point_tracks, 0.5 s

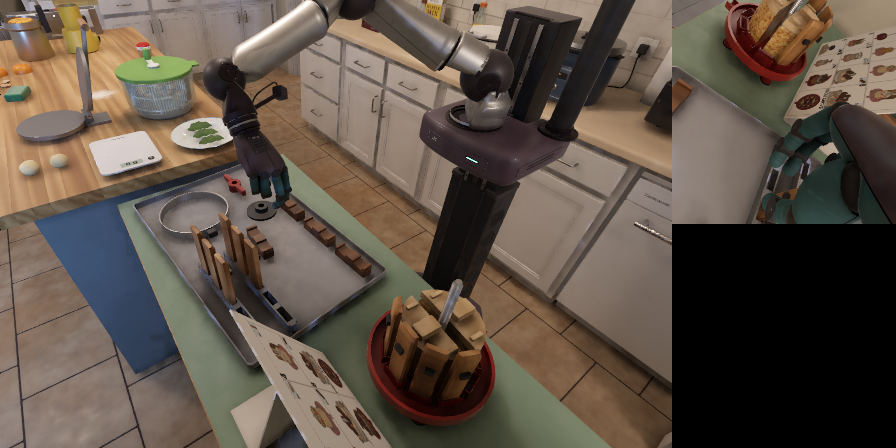R -129 -57 756, -4 75 65, 64 52 -57, 22, tips 15 28 124, 23 65 125, 6 66 126, -10 40 66, -21 40 59. Base. Camera 1536, 4 -75 -66
0: (267.4, 142.9, 0.678)
1: (266.9, 190.4, 0.768)
2: (278.0, 200.3, 0.744)
3: (0.015, 0.028, 0.124)
4: (0.023, 0.065, 0.125)
5: (0.006, 0.066, 0.126)
6: (-0.010, 0.040, 0.066)
7: (-0.021, 0.040, 0.059)
base: (0.000, 0.000, 0.000)

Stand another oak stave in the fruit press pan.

0: (251.3, 164.7, 0.659)
1: (261.4, 209.4, 0.754)
2: (254.2, 222.8, 0.722)
3: (0.015, 0.029, 0.124)
